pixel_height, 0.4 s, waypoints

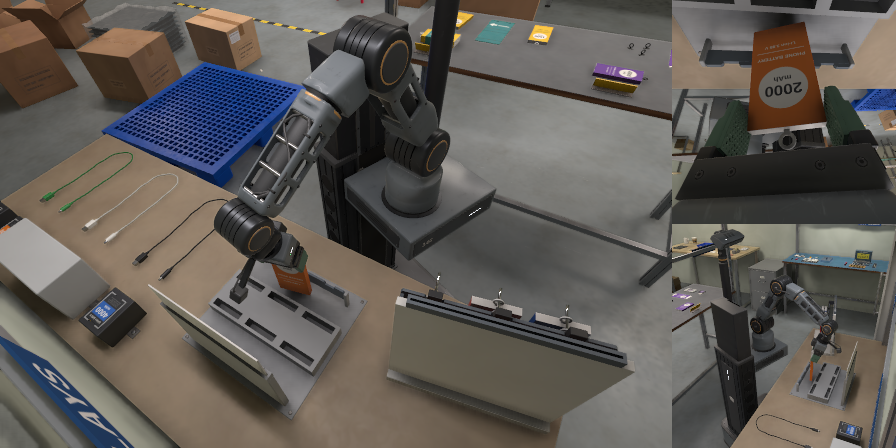R -156 612 429, 11 94 33, -95 0 32, 77. Base. Camera 786, -6 77 64, 100 7 0

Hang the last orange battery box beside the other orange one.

R281244228500479501498
